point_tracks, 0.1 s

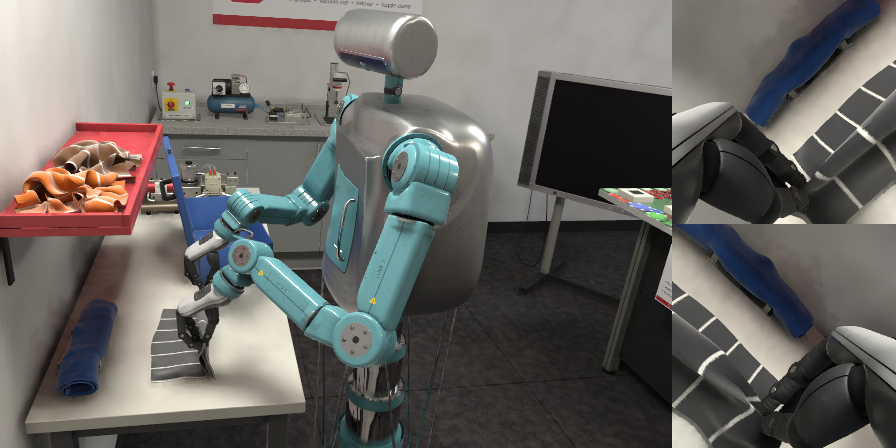R -326 147 1413, -6 92 38, -98 1 -19, 0, tips 13 34 124, 23 47 124, 3 49 125. L -282 240 1190, -7 93 37, 98 -1 19, 0, tips 15 -34 125, 22 -47 124, 4 -45 124. Base. Camera 768, 6 -93 -37
0: (199.6, 238.5, 1.367)
1: (205.0, 283.5, 1.415)
2: (196.6, 283.7, 1.411)
3: (0.013, 0.034, 0.124)
4: (0.023, 0.047, 0.124)
5: (0.003, 0.049, 0.125)
10: (195.7, 288.4, 1.145)
11: (201.9, 340.1, 1.192)
12: (191.9, 340.6, 1.188)
13: (0.015, -0.034, 0.125)
14: (0.022, -0.047, 0.124)
15: (0.004, -0.045, 0.124)
base: (0.000, 0.000, 0.000)

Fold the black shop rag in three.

0: (190.4, 238.2, 1.364)
1: (196.6, 283.4, 1.411)
2: (188.1, 283.7, 1.407)
3: (0.017, 0.054, 0.117)
4: (0.019, 0.035, 0.119)
5: (0.005, 0.043, 0.121)
10: (184.5, 288.9, 1.141)
11: (192.0, 340.7, 1.188)
12: (181.6, 341.2, 1.184)
13: (0.017, -0.055, 0.117)
14: (0.019, -0.033, 0.119)
15: (0.005, -0.042, 0.122)
